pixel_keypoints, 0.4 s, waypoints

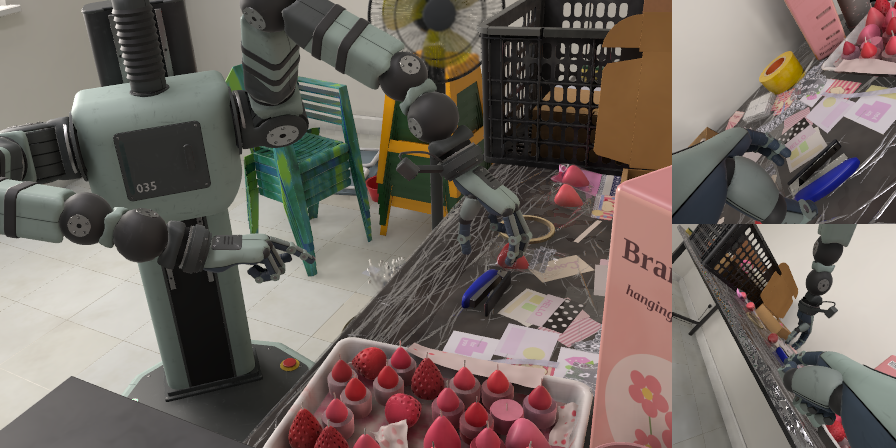R -82 84 1009, 53 70 48, 84 -49 -21, 0, tips 27 69 79, 24 95 101, 4 33 57, -8 31 51. L 212 38 987, 1 94 35, -85 -17 50, 52, tips 12 -7 104, 20 -72 105, 5 -71 105, -9 -34 55. Camera 1336, -9 -88 -46

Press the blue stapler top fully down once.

Rt501497500i500497501m500501496r500501498 L656442512626556513677573511t500500500i500499500m500500500r500500500
